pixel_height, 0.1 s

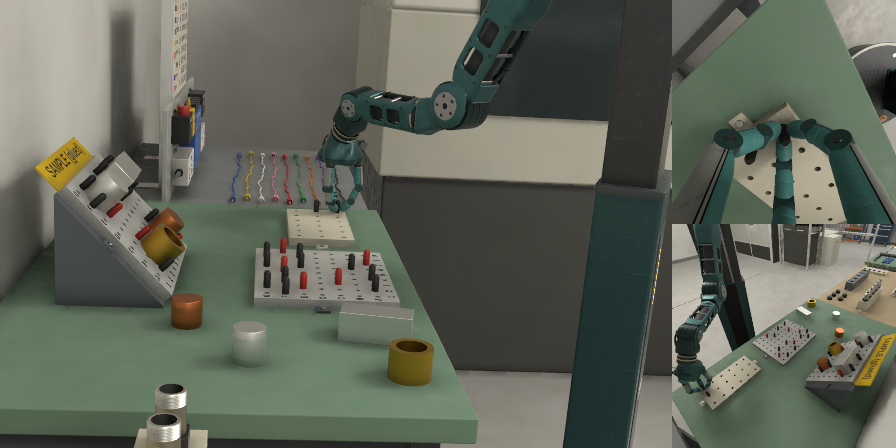R 31 462 2038, 0 100 0, 47 0 -88, 9, tips 0 -13 153, 11 7 153, -11 6 154. Base. Camera 499, 1 24 97, 100 -6 0

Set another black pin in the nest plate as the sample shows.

R336203037500500500491t500510494i488493492m513492491 B500500500
